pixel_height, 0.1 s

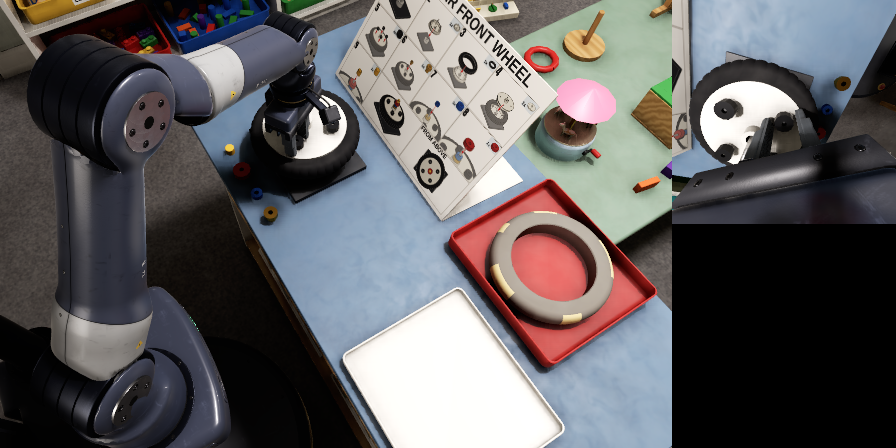R -68 740 569, -1 100 -1, -45 -1 -89, 34. Base. Camera 843, 0 88 47, 100 0 0

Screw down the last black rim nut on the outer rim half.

R296139103501441500500 B500500500
